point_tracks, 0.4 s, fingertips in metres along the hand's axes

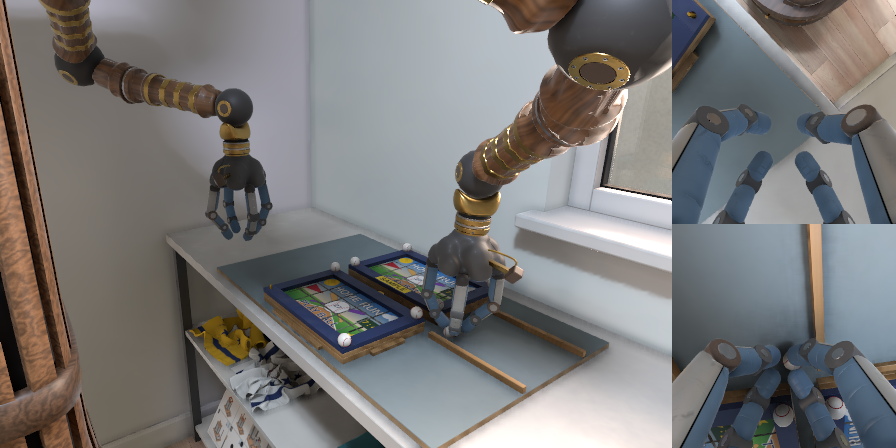R 224 181 898, -7 94 32, -95 -16 27, 19, tips 0 -19 179, 19 0 179, 0 20 179, -19 0 179. L -224 13 1141, 0 95 30, -82 17 -55, 44, tips 0 32 179, 32 0 179, 0 -32 179, -31 0 178. Base. Camera 488, 0 -95 -31
0: (464.7, 261.1, 0.859)
1: (465.4, 322.4, 0.892)
2: (444.2, 317.9, 0.903)
3 thumb: (0.000, -0.019, 0.179)
4 index: (0.019, 0.000, 0.179)
5 middle: (0.000, 0.020, 0.179)
6 ring: (-0.019, 0.000, 0.179)
10: (237.5, 178.9, 1.104)
11: (227.9, 231.0, 1.123)
12: (252.8, 226.2, 1.158)
13 thumb: (0.000, 0.032, 0.179)
14 index: (0.032, 0.000, 0.179)
15 middle: (0.000, -0.032, 0.179)
16 ring: (-0.031, 0.000, 0.178)
base: (0.000, 0.000, 0.000)

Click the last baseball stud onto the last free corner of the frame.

0: (461.3, 261.8, 0.855)
1: (469.9, 320.6, 0.894)
2: (447.2, 317.8, 0.906)
3 thumb: (0.000, -0.022, 0.179)
4 index: (0.022, 0.000, 0.178)
5 middle: (0.000, 0.022, 0.179)
6 ring: (-0.022, 0.000, 0.179)
10: (237.6, 179.0, 1.104)
11: (227.8, 231.1, 1.123)
12: (253.1, 226.2, 1.159)
16 ring: (-0.032, 0.000, 0.178)
